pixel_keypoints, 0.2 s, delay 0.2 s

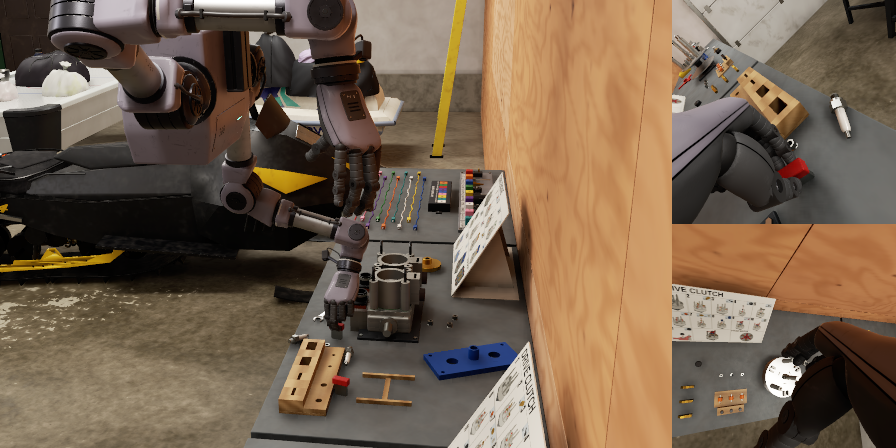R 2 -63 1081, -33 75 58, 62 63 -46, 96, tips 15 -12 123, 26 105 124, 5 106 125, -16 106 122, -40 102 103. L 0 259 1988, 3 94 33, 38 -32 87, 13, tips 15 -29 124, 21 -57 126, 5 -58 125, -11 -40 66, -27 -38 59. Base. Camera 1753, -2 -94 -33

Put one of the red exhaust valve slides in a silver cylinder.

R531326500t500500500 L497557492500619489498623495t502481494i499509497m500507497r500500495l500500497 B500500500
